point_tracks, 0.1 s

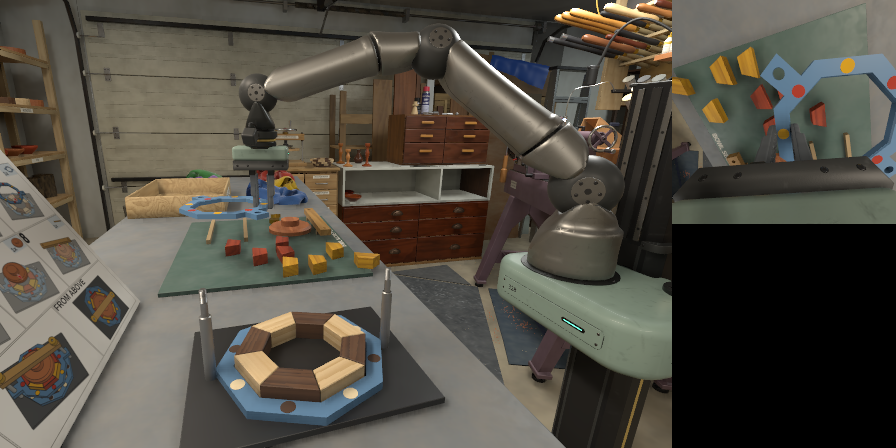R -158 -46 768, -1 96 27, -100 1 -7, 19. Base. Camera 293, 1 -96 -27
0: (260.0, 145.6, 0.736)
1: (271.6, 201.8, 0.770)
2: (253.4, 201.9, 0.767)
base: (0.000, 0.000, 0.000)

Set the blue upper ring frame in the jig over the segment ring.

0: (267.9, 141.6, 0.684)
1: (277.2, 201.8, 0.720)
2: (262.7, 202.3, 0.713)
